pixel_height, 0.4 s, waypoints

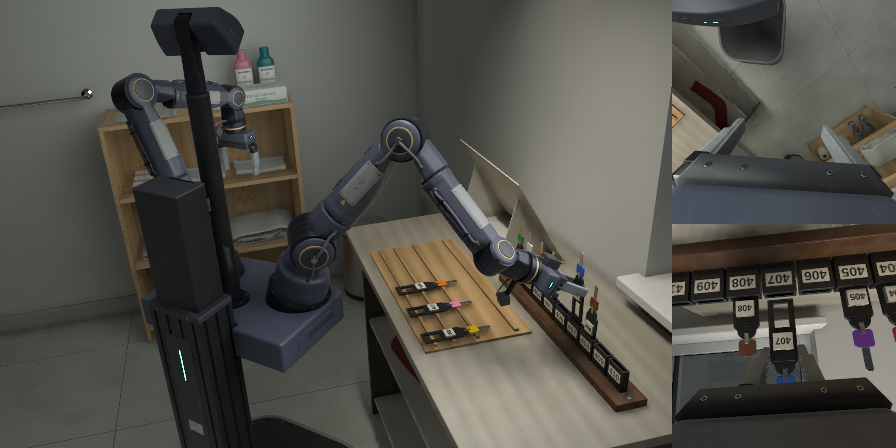R 472 788 1265, 85 49 18, -20 0 98, 39. L -346 683 1899, 0 100 0, -84 0 54, 110. Base. Camera 955, -3 43 90, 100 8 0

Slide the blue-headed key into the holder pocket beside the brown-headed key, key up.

R574287162500500500490 L240167272500500500500 B500500500
